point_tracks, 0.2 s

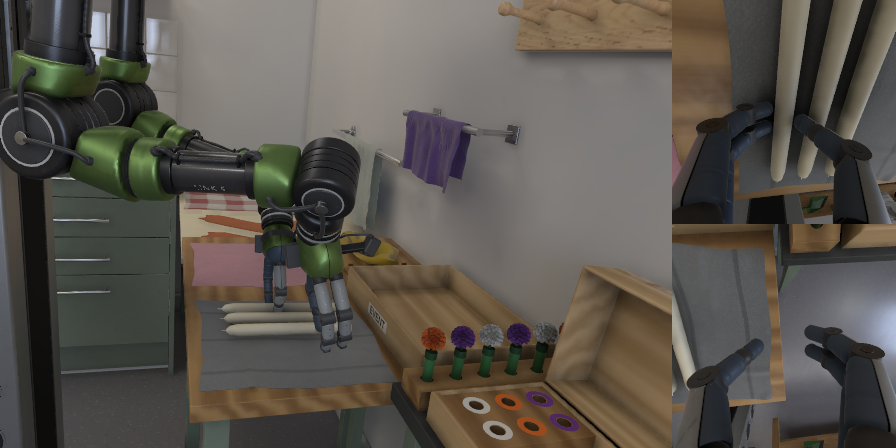R -13 148 743, 9 96 25, 31 21 -93, 45, tips 0 -31 146, 12 31 146, -12 31 146. L -112 151 1003, -4 98 17, 24 18 -95, 24, tips 0 20 144, 12 -21 147, -12 -21 147. Camera 455, 10 -95 -28
0: (317.7, 247.3, 0.713)
1: (319.2, 320.3, 0.773)
2: (333.0, 338.8, 0.713)
3: (0.000, -0.031, 0.146)
4: (0.012, 0.031, 0.146)
5: (-0.012, 0.031, 0.146)
10: (276.9, 240.8, 0.982)
11: (277.2, 306.9, 0.982)
12: (274.2, 299.4, 1.024)
13: (0.000, 0.020, 0.144)
14: (0.012, -0.021, 0.147)
15: (-0.012, -0.021, 0.147)

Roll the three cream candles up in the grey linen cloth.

0: (317.6, 247.1, 0.713)
1: (319.1, 320.2, 0.773)
2: (332.9, 338.6, 0.713)
3: (0.000, -0.032, 0.146)
10: (276.8, 240.6, 0.981)
11: (277.3, 307.0, 0.980)
12: (274.0, 299.1, 1.025)
13: (0.000, 0.022, 0.145)
14: (0.012, -0.023, 0.147)
15: (-0.012, -0.022, 0.147)
